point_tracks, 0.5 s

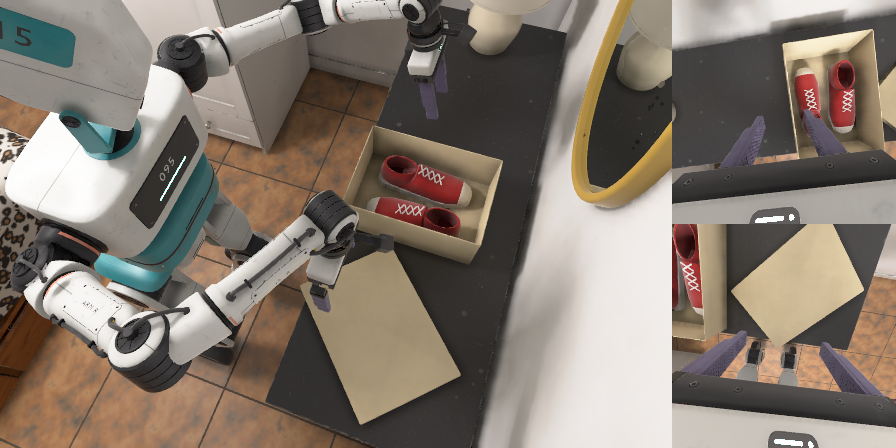R 1 96 936, 4 41 91, -34 86 -38, 128. L 227 -278 1084, 29 48 83, -35 86 -38, 68. Camera 1133, -5 -42 -91
0: (333.0, 250.1, 0.827)
1: (348.4, 239.1, 0.964)
2: (322.1, 307.8, 0.908)
10: (429.3, 58.3, 0.985)
11: (430.7, 114.4, 1.067)
12: (441.1, 84.7, 1.101)

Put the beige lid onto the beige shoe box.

0: (367.2, 290.5, 0.892)
1: (376.0, 278.6, 1.026)
2: (355.9, 337.1, 0.977)
10: (431.0, 50.4, 0.981)
11: (432.4, 107.2, 1.064)
12: (442.8, 77.4, 1.097)
